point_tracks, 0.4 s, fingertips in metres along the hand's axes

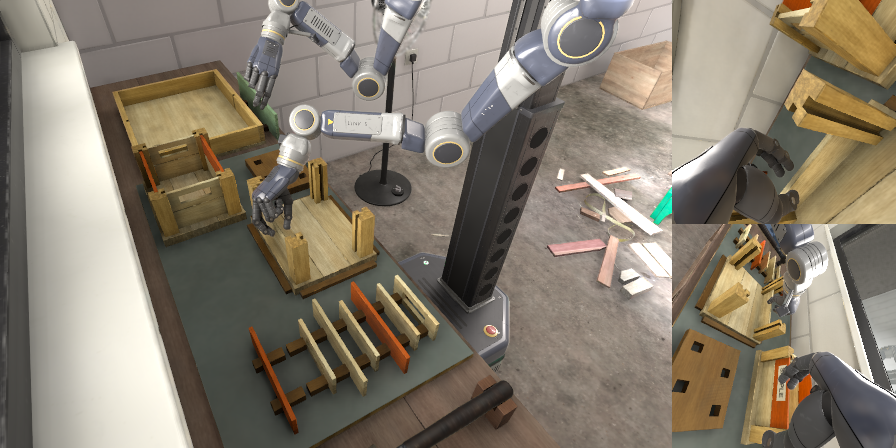R -195 -333 1126, -40 68 62, 3 68 -73, 61, tips 15 9 124, 24 84 126, 6 84 125, -10 40 66, -22 39 60. L -130 6 966, 19 92 33, 89 -31 34, 23, tips 15 -27 124, 24 -65 125, 6 -65 125, -10 -42 59, -22 -41 53. Base. Camera 1550, -1 -73 -68
0: (274.4, 52.7, 1.052)
1: (261.6, 88.1, 1.155)
2: (258.6, 102.6, 1.097)
3 thumb: (0.015, 0.009, 0.124)
4 index: (0.024, 0.084, 0.126)
5 middle: (0.006, 0.084, 0.125)
6 ring: (-0.010, 0.040, 0.066)
7 little: (-0.022, 0.039, 0.060)
10: (263.6, 174.3, 0.927)
11: (285.8, 222.9, 0.973)
12: (267.9, 228.9, 0.959)
13 thumb: (0.015, -0.027, 0.124)
14 index: (0.024, -0.065, 0.125)
15 middle: (0.006, -0.065, 0.125)
16 ring: (-0.010, -0.042, 0.059)
17 little: (-0.022, -0.041, 0.053)
base: (0.000, 0.000, 0.000)

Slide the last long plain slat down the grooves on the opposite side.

0: (274.4, 52.8, 1.052)
1: (261.6, 88.1, 1.155)
2: (258.6, 102.6, 1.097)
4 index: (0.024, 0.085, 0.126)
7 little: (-0.021, 0.039, 0.060)
10: (259.3, 143.0, 0.865)
11: (283.4, 196.4, 0.912)
12: (263.7, 202.5, 0.897)
14 index: (0.024, -0.066, 0.125)
15 middle: (0.006, -0.066, 0.125)
16 ring: (-0.010, -0.041, 0.064)
17 little: (-0.021, -0.039, 0.059)
